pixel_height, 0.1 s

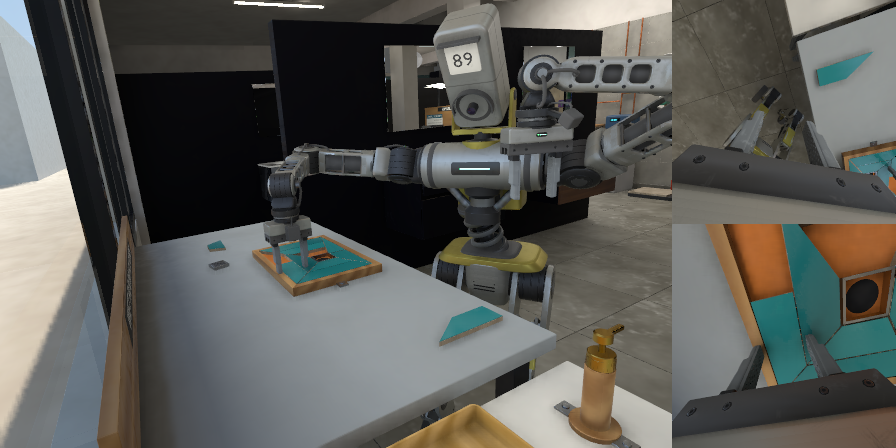R -143 350 954, 0 100 0, 89 0 46, 59. L 361 160 735, 0 100 0, -100 0 5, 55. Base. Camera 386, -2 25 97, 100 8 0

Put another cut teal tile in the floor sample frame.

R291264036500500500498 L532191225 B500500500
